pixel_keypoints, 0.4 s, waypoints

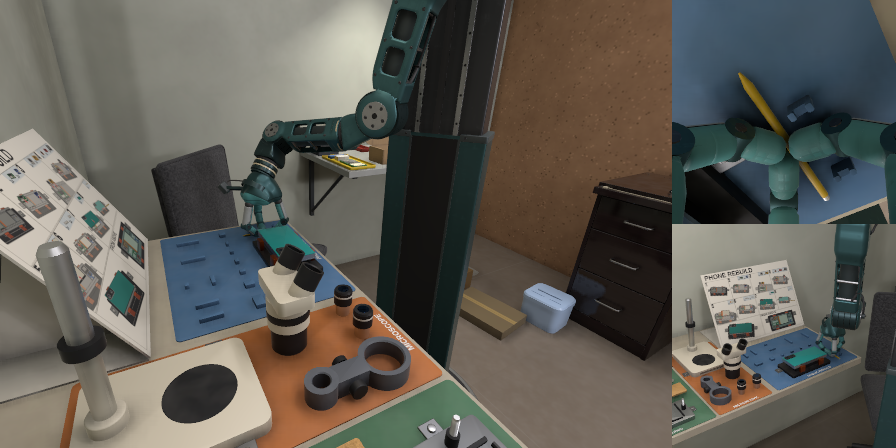R -180 28 865, -1 93 37, 58 -30 76, 3, tips 0 -8 136, 11 6 136, -8 4 136. Base. Camera 1160, 2 -92 -38

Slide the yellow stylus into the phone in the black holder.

R424441492424512496428508490t500502499i496497498m504498497
